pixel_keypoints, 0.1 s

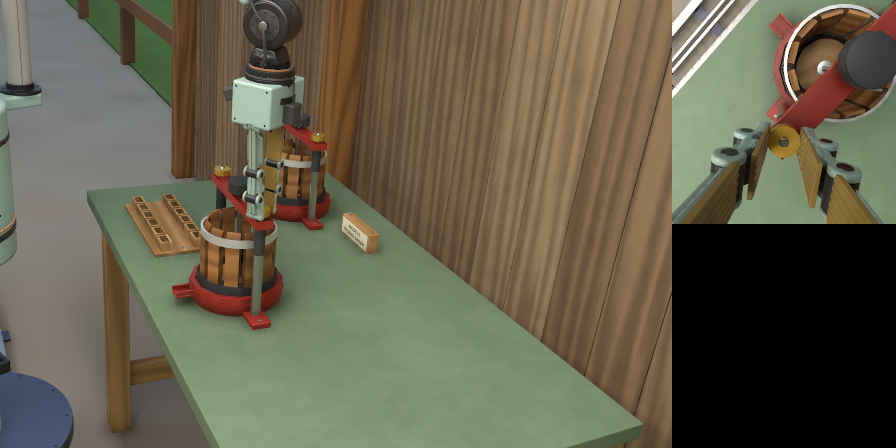R -140 -39 1480, -10 91 40, 45 -32 83, 32. Base. Camera 832, 9 -91 -40

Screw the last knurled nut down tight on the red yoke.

R429378499421470509430467489 B500500500
